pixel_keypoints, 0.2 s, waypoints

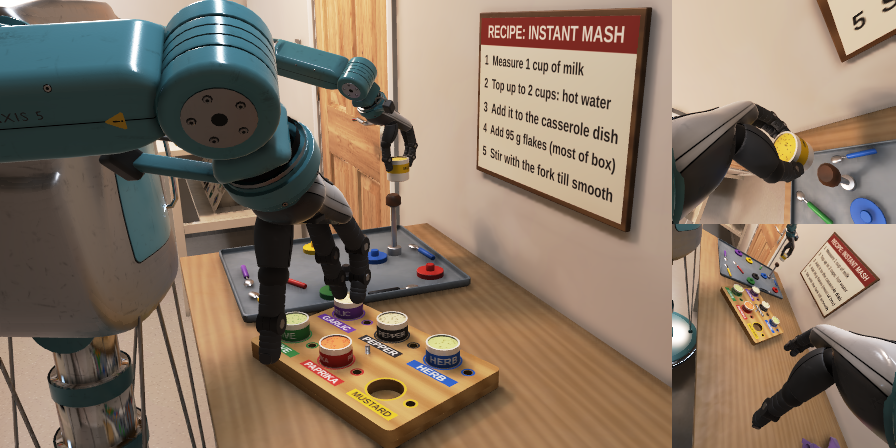R -20 72 519, 5 95 31, 48 -29 83, 96, tips 15 -12 123, 21 106 124, 4 106 125. L 138 -137 1451, 5 95 32, -70 26 -66, 42, tips 15 -18 124, 24 -75 125, 7 -76 125. Base. Camera 530, -5 -95 -31

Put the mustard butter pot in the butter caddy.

R465416501433682501509595500t500500500i500500500m500500500 L559304455551392460568386452t501480496i499509499m500510498 B500500500
